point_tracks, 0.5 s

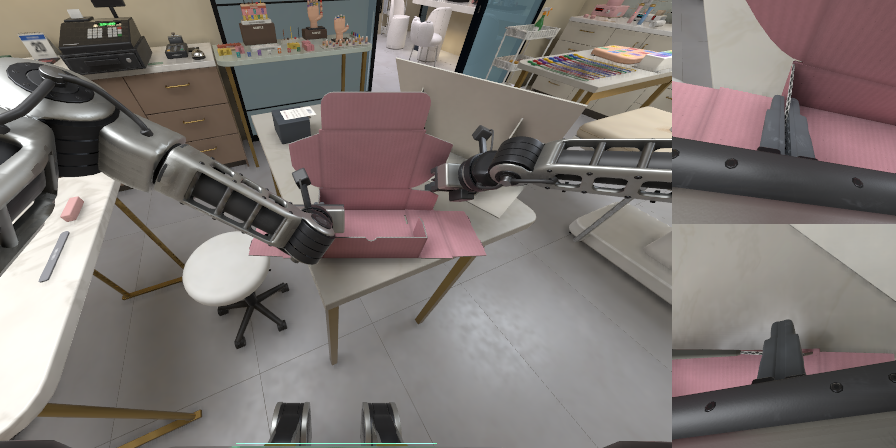R 233 -88 570, -26 5 97, 97 1 26, 0. L -40 -39 545, 0 -29 96, 100 0 0, 2. Base. Head 0 49. Camera 434, 0 -66 -75
0: (469.5, 175.1, 0.454)
1: (426.2, 187.0, 0.568)
2: (433.2, 187.4, 0.573)
10: (313.7, 220.8, 0.430)
11: (322.8, 206.3, 0.545)
12: (313.4, 206.3, 0.545)
base: (0.000, 0.000, 0.000)
head: (0.001, 0.850)

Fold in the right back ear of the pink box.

0: (451.0, 182.9, 0.436)
1: (410.7, 207.0, 0.543)
2: (418.2, 207.8, 0.548)
10: (314.1, 223.2, 0.434)
11: (322.5, 207.5, 0.548)
12: (314.1, 207.5, 0.548)
